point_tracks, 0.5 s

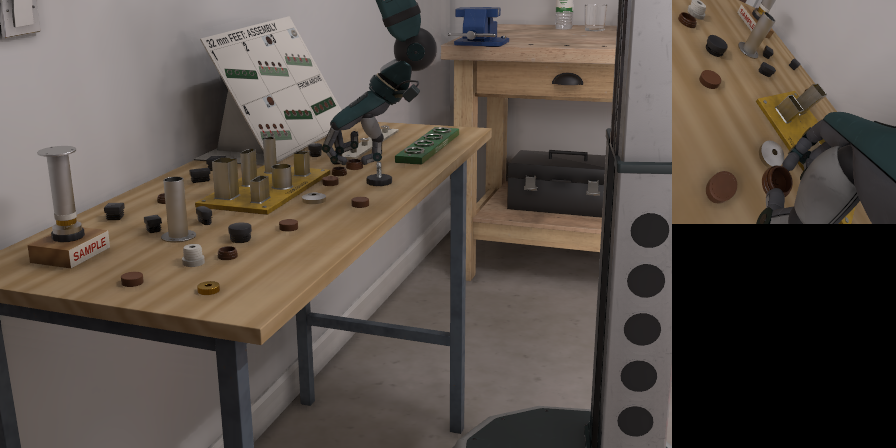R 32 -106 1699, 3 95 31, -100 1 7, 15, tips 18 25 107, 17 65 108, 6 45 63. Base. Camera 504, -4 -95 -32
0: (350.8, 99.7, 1.662)
1: (362.0, 164.6, 1.698)
2: (342.9, 164.9, 1.700)
3: (0.018, 0.025, 0.107)
4: (0.017, 0.065, 0.108)
5: (0.006, 0.045, 0.063)
base: (0.000, 0.000, 0.000)

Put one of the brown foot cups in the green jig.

0: (376.7, 87.9, 1.767)
1: (382.8, 149.7, 1.801)
2: (372.9, 149.0, 1.809)
3: (0.017, 0.028, 0.105)
4: (0.019, 0.058, 0.105)
